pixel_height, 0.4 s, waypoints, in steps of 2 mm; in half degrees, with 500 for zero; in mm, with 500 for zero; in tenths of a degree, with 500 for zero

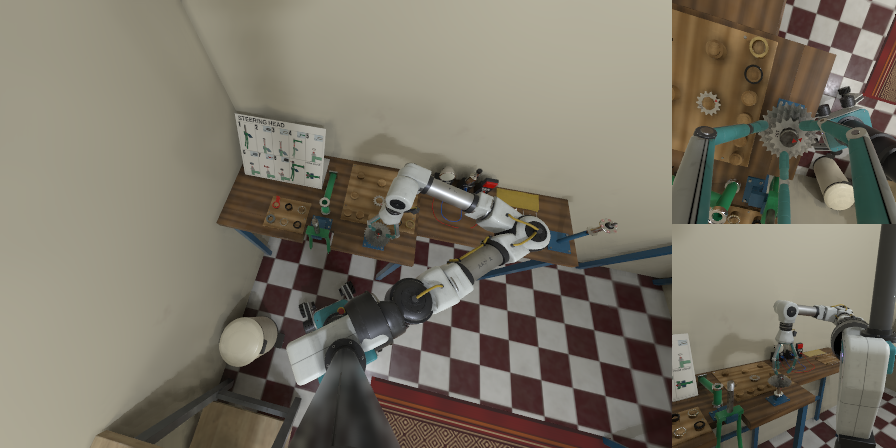R 188 870 314, 0 100 0, -45 0 -89, 53, tips 0 -34 199, 28 17 199, -28 16 199. Base. Camera 1782, 0 93 36, 100 0 0

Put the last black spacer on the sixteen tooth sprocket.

R397216457501489500490t500504501i497497500m504498500 B500500500
